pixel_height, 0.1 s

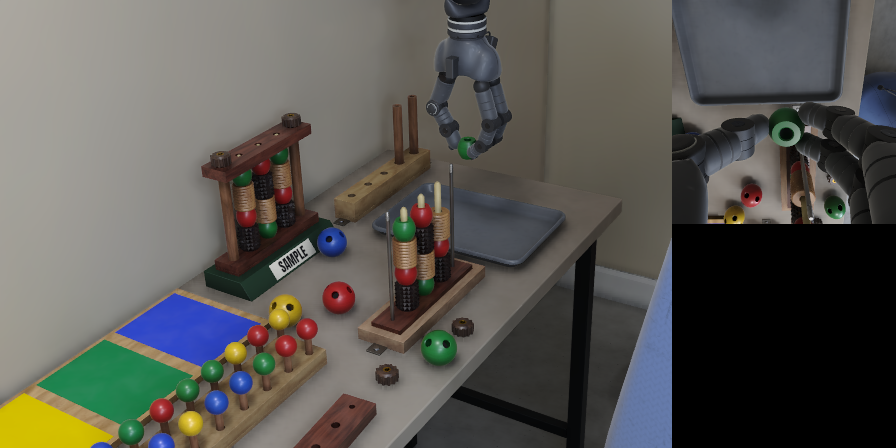R 171 635 1491, -1 100 1, 77 1 -64, 23, tips 0 -24 176, 15 22 178, -15 22 178. Base. Camera 840, -3 46 89, 100 7 0

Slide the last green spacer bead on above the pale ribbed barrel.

R456130239500496500485t500509497i500495499m500493498 B500500500
